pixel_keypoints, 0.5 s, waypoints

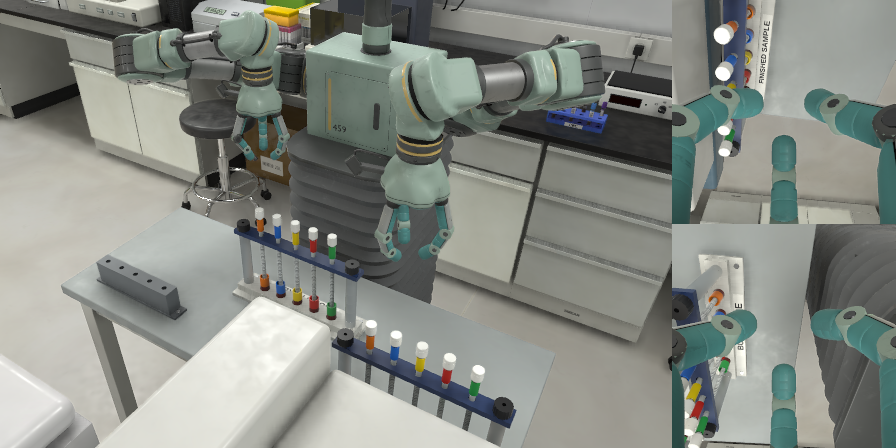R -155 -156 1184, -1 83 56, 83 -30 46, 41, tips 0 -29 146, 25 14 146, -25 14 147. L 106 32 820, -1 82 57, -13 -57 81, 32, tips 0 24 147, 21 -12 147, -21 -12 147. Base. Camera 831, 1 -82 -57

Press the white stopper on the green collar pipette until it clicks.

R418307515407391514436381515t500499500i501499500m500500500 L579425500568517497575546502t500500500i499500500m500501500 B500500500
